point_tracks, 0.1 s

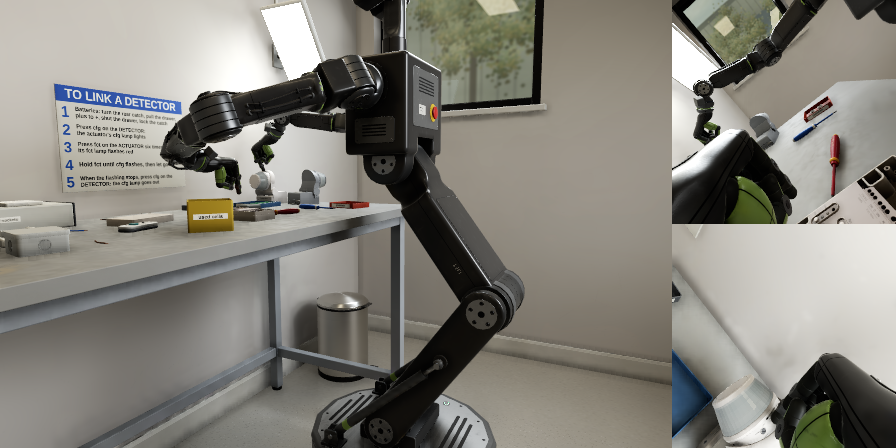R -288 -221 1865, 8 95 31, -94 -3 34, 0, tips 21 44 81, 17 46 124, 6 43 74, -10 40 66, -22 38 60. L -285 -97 1360, 32 80 51, -49 60 -64, 0, tips 21 -44 80, 18 -47 124, 6 -44 74, -10 -41 66, -22 -39 60. Base. Camera 988, -1 -99 -12
0: (258.6, 136.9, 1.828)
1: (264.7, 167.2, 1.862)
2: (260.3, 167.3, 1.869)
3: (0.021, 0.044, 0.081)
4: (0.017, 0.046, 0.124)
5: (0.006, 0.043, 0.074)
6: (-0.010, 0.040, 0.066)
7: (-0.022, 0.038, 0.060)
10: (218.0, 153.2, 1.299)
11: (234.2, 191.5, 1.354)
12: (238.5, 187.7, 1.366)
13: (0.021, -0.044, 0.080)
14: (0.018, -0.047, 0.124)
15: (0.006, -0.044, 0.074)
16: (-0.010, -0.041, 0.066)
17: (-0.022, -0.039, 0.060)
base: (0.000, 0.000, 0.000)

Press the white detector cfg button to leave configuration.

0: (258.8, 138.0, 1.830)
1: (265.0, 168.3, 1.864)
2: (260.5, 168.3, 1.870)
4: (0.016, 0.049, 0.125)
5: (0.006, 0.043, 0.075)
6: (-0.010, 0.040, 0.067)
10: (218.0, 153.3, 1.300)
11: (234.2, 191.6, 1.354)
12: (238.5, 187.8, 1.367)
14: (0.017, -0.048, 0.124)
15: (0.006, -0.044, 0.075)
